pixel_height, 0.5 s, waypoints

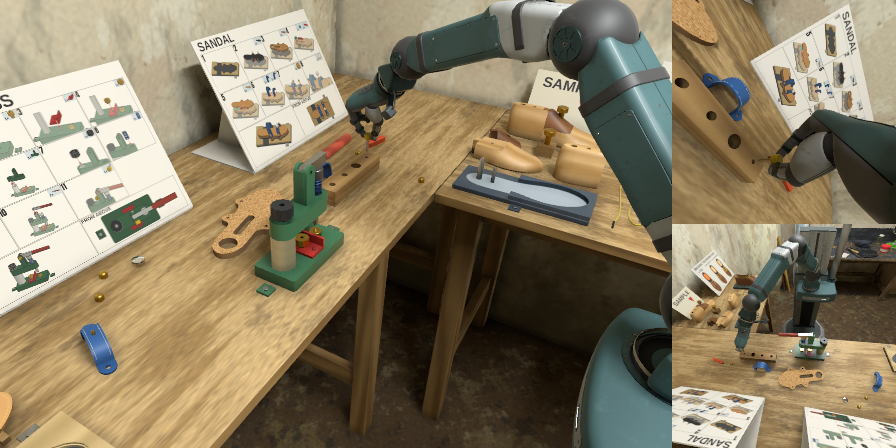R 83 461 1060, 20 93 30, -83 -1 56, 2, tips 15 34 124, 16 58 126, 6 44 65. Base. Camera 554, 2 55 83, 100 -3 0

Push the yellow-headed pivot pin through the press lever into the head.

R367104181480542536498t501518494i503483493m500501497
